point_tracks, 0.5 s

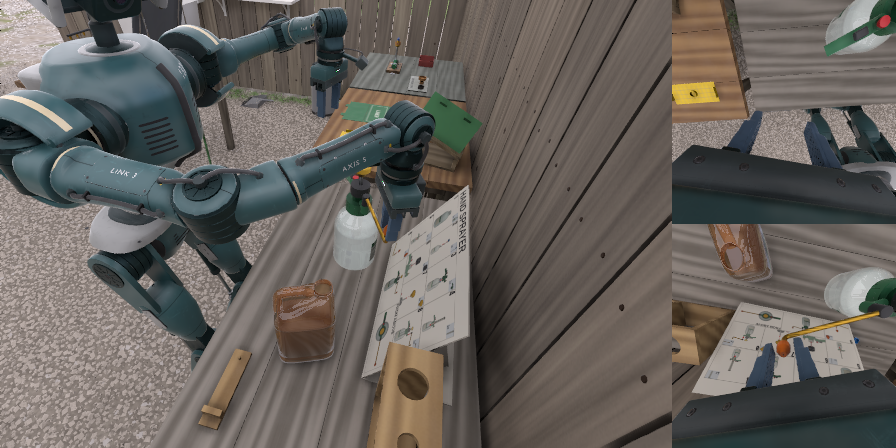R 101 8 647, -3 74 67, -15 -67 73, 27. L -21 -322 941, -5 73 68, -52 56 -64, 59. Base. Camera 746, 3 -74 -68
0: (398.1, 174.8, 0.566)
1: (391.5, 235.9, 0.630)
2: (384.9, 219.2, 0.664)
10: (328.9, 61.7, 0.859)
11: (319.5, 112.3, 0.915)
12: (334.8, 102.4, 0.966)
base: (0.000, 0.000, 0.000)

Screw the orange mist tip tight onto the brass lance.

0: (398.2, 174.9, 0.566)
1: (389.6, 231.0, 0.639)
2: (386.8, 223.9, 0.654)
